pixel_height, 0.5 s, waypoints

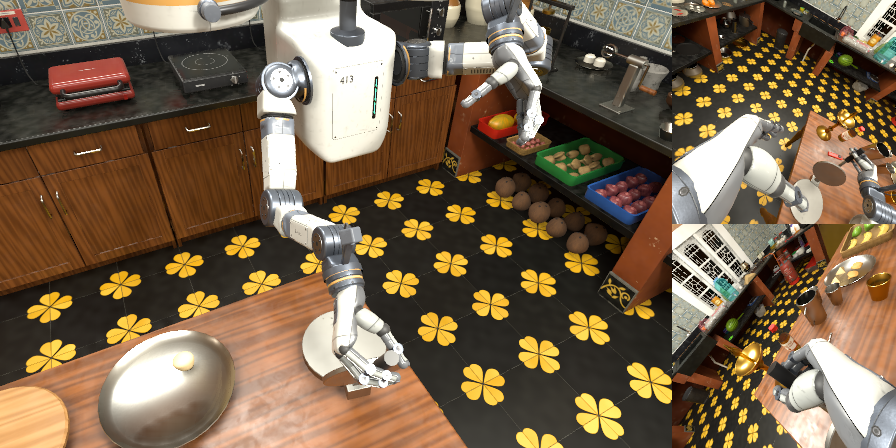R 95 585 358, 79 36 -50, -60 25 -76, 10, tips 15 34 124, 21 59 125, 4 59 126, -13 59 121, -28 61 109. L 289 366 719, -55 62 -56, -83 -32 45, 96, tips 15 12 123, 21 -106 124, 4 -106 125, -13 -107 122, -28 -104 102. Camera 867, 1 65 76, 100 -1 0

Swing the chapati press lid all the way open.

R395367282500500500501t500501500i500501500m500500500r500501501l501499499 L495118501
